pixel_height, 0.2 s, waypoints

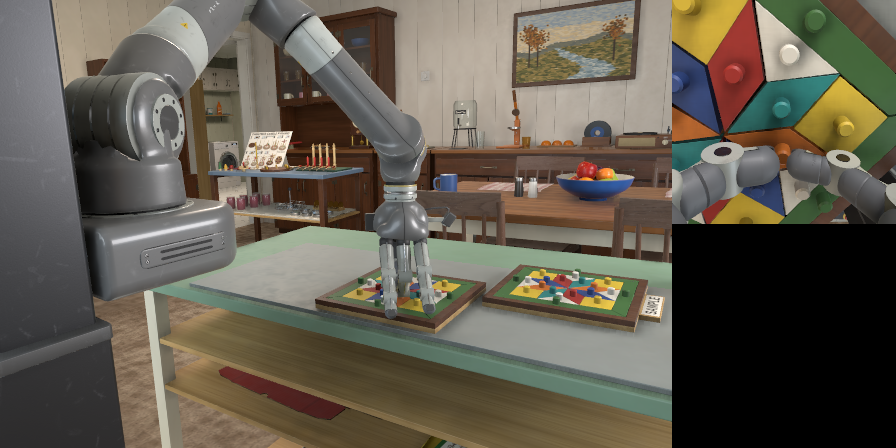R 109 318 918, -2 100 -4, 1 -4 -100, 4, tips 0 -16 158, 30 125 157, 0 12 160, -30 113 167. Base. Camera 357, -1 19 98, 100 4 0

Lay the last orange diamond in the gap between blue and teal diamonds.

R400292039500500500504t500497500i500501498m500503500r500502499 B500500500
